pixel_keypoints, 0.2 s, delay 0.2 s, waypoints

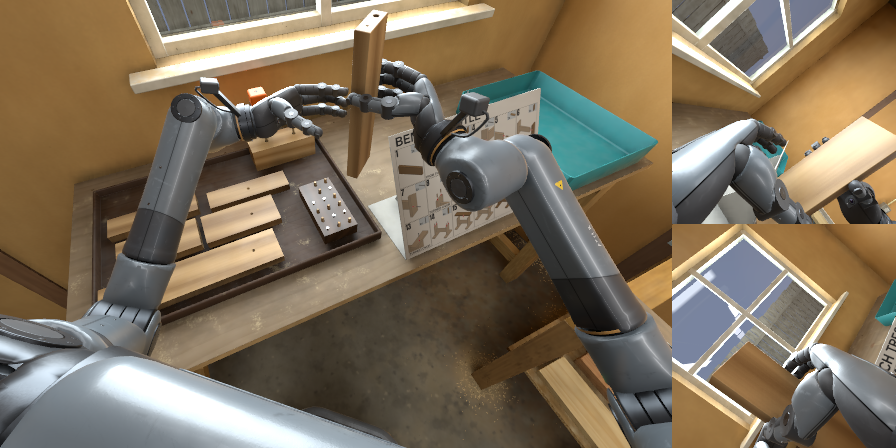R 48 -211 472, -91 -34 23, 41 -74 54, 63, tips 16 7 124, 27 87 125, 6 87 125, -16 88 121. L -13 -195 541, 92 32 -24, -40 74 -54, 94, tips 17 9 123, 29 -102 125, 6 -102 125, -18 -102 121. Base. Camera 1498, 0 -60 -80

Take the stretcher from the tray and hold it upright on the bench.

R607329506522317515537283498t506549487i498473496m500483497r501493500 L432312499477366502504310507t500500500i500500500m500500500r500500500 B500500500
